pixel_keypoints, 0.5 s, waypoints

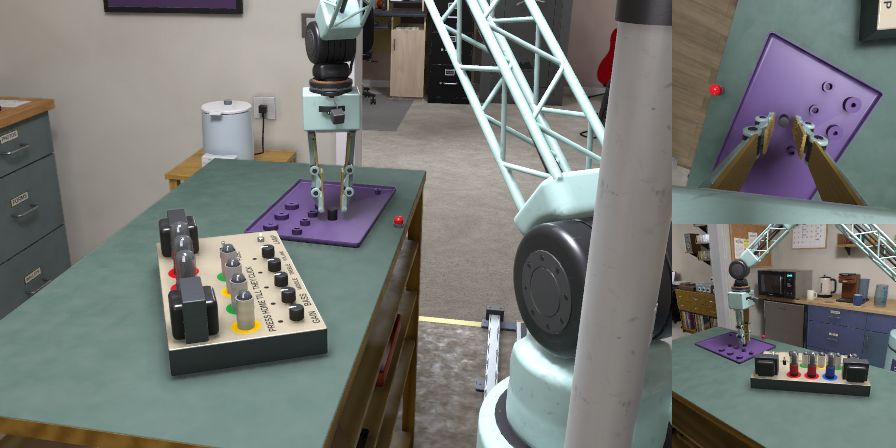R -8 -53 1627, 1 93 37, -100 2 -3, 36. Base. Camera 595, -1 -93 -37

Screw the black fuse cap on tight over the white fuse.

R495391503504470503487470503 B500500500
